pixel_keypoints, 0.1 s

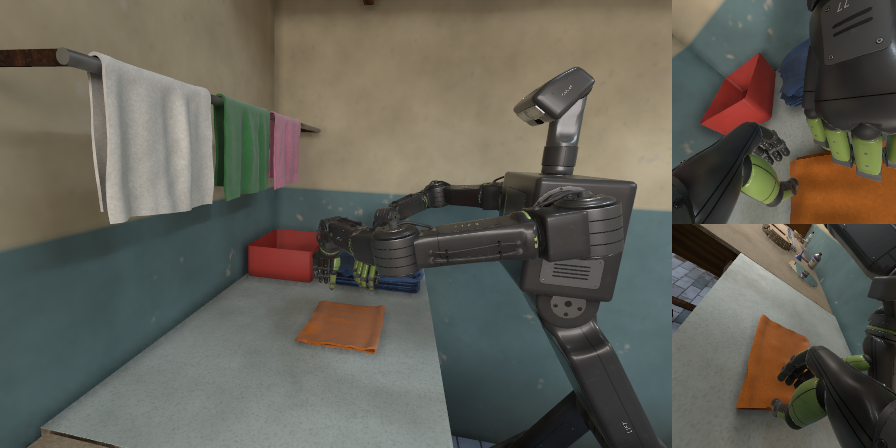R 116 188 1040, -4 98 21, -53 16 -83, 27, tips 15 28 123, 21 69 125, 4 71 125, -12 72 122, -27 74 109. L -16 182 1044, -3 98 21, 17 21 -96, 33, tips 15 -23 124, 21 -71 125, 4 -71 125, -13 -72 122, -27 -74 110. Base. Camera 487, 4 -98 -21

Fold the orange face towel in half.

R539541495540592500534601490t500494500i500502500m500500500r500500500l500500500 L496536513496596508495585516t500501500i500500500m500501500r500500500l500500500 B500500500
